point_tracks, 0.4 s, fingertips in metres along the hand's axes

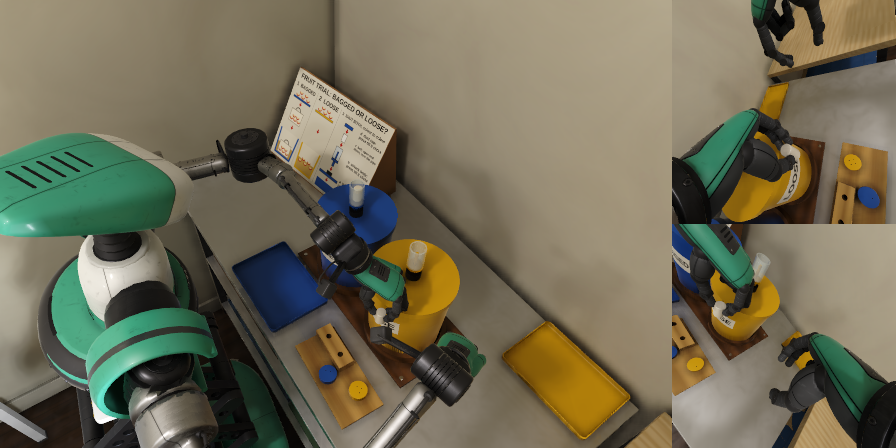R 179 260 850, -2 68 73, 56 -60 57, 44, tips 15 17 124, 24 76 125, 7 76 125, -10 40 66, -21 39 59. L 90 176 985, 0 66 75, -96 -21 18, 13, tips 15 -32 124, 23 -61 126, 6 -60 125, -10 -43 56, -22 -41 51. Base. Camera 1898, 0 -65 -76
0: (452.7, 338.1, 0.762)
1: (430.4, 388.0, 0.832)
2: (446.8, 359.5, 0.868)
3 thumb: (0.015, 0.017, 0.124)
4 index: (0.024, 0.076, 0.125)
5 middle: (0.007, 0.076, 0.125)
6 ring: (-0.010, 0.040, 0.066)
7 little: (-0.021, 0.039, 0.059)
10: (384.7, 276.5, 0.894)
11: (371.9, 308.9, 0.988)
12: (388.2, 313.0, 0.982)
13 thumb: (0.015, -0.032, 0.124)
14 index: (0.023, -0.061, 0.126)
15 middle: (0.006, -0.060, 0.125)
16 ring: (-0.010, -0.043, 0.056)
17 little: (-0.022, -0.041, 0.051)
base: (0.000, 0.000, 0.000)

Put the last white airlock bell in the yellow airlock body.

0: (452.7, 338.0, 0.762)
1: (430.5, 388.0, 0.832)
2: (446.8, 359.5, 0.868)
3 thumb: (0.015, 0.018, 0.124)
5 middle: (0.006, 0.076, 0.125)
6 ring: (-0.010, 0.040, 0.065)
7 little: (-0.021, 0.040, 0.059)
10: (413.3, 217.1, 0.877)
11: (400.9, 256.0, 0.970)
12: (410.8, 258.7, 0.966)
13 thumb: (0.016, -0.040, 0.122)
14 index: (0.023, -0.056, 0.124)
15 middle: (0.006, -0.057, 0.123)
16 ring: (-0.011, -0.043, 0.055)
17 little: (-0.021, -0.041, 0.051)
